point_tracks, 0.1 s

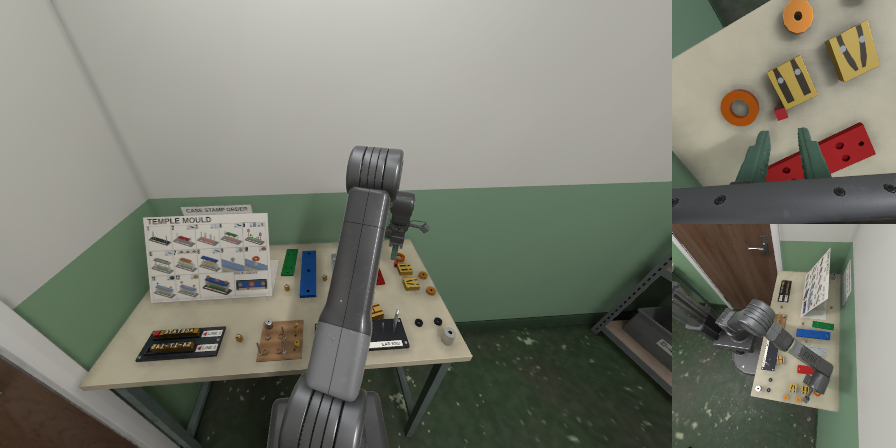R 225 115 922, 0 83 56, -30 53 -79, 28. Base. Camera 678, 0 -83 -56
0: (397.9, 227.4, 0.855)
1: (393.8, 248.9, 0.941)
2: (392.5, 256.8, 0.902)
base: (0.000, 0.000, 0.000)

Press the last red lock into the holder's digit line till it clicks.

0: (399.1, 227.5, 0.858)
1: (395.1, 249.0, 0.944)
2: (393.9, 256.9, 0.905)
